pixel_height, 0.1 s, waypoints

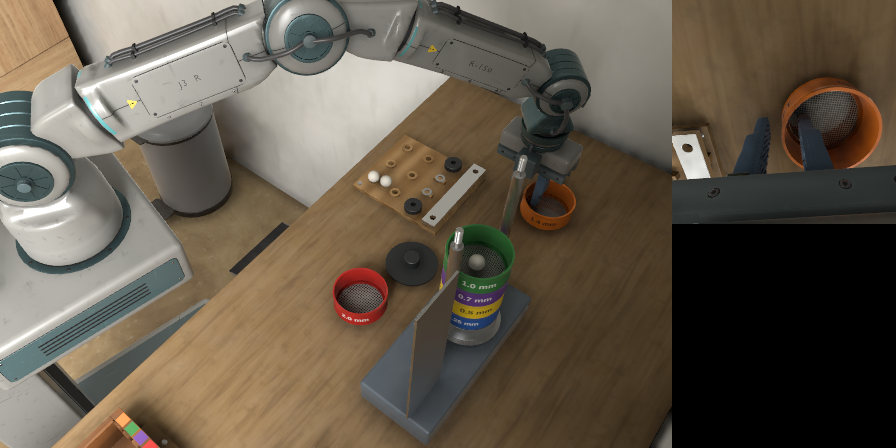R 267 796 666, 0 100 -1, 76 0 -64, 25. Base. Camera 822, -4 79 61, 100 5 0

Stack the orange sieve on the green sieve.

R526190027500500500475 B500500500
